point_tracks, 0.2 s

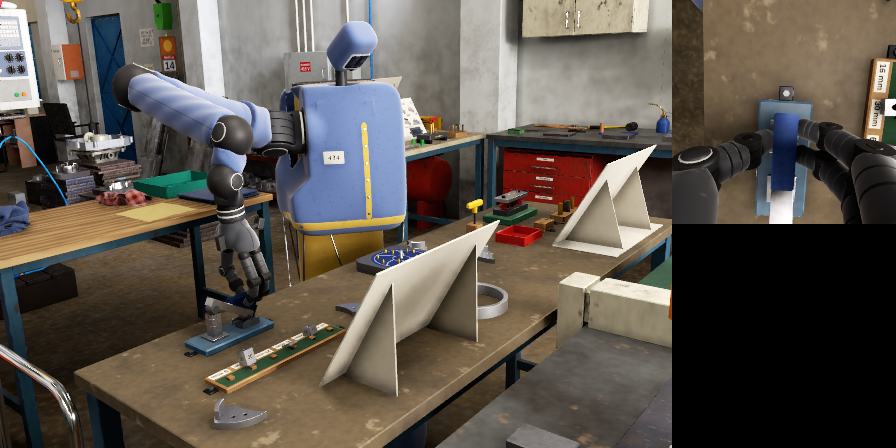R -200 155 1460, 12 93 34, 74 14 -66, 19, tips 0 -20 176, 15 21 177, -15 21 178. Base. Camera 1460, -4 -97 -25
0: (236.0, 242.7, 1.419)
1: (239.9, 290.4, 1.472)
2: (251.1, 294.1, 1.447)
3: (0.000, -0.020, 0.176)
4: (0.015, 0.021, 0.177)
5: (-0.015, 0.021, 0.178)
base: (0.000, 0.000, 0.000)

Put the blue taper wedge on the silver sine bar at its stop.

0: (236.1, 242.9, 1.419)
1: (239.2, 290.5, 1.474)
2: (251.6, 294.5, 1.445)
3: (0.000, -0.023, 0.176)
4: (0.015, 0.024, 0.177)
5: (-0.015, 0.024, 0.178)
